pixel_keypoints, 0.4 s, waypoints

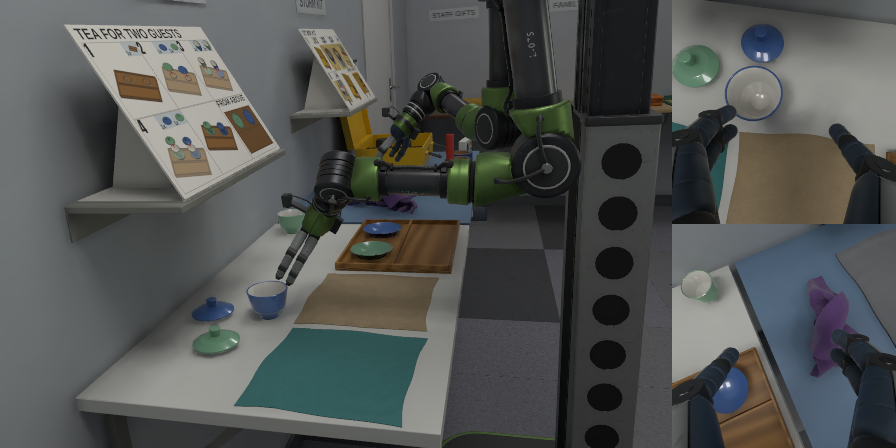R 145 -189 1699, -40 73 56, 56 -29 78, 101, tips 0 -60 146, 12 59 147, -12 59 147. L -81 80 1177, -44 81 37, 24 -30 93, 102, tips 0 60 145, 12 -59 147, -12 -60 147. Base. Camera 511, -7 -95 -29

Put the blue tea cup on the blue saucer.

R567351500537409498559396502t500499500i500500500m500501500 L471500465456556471434593464t500500500i500500500m500500500 B500500500
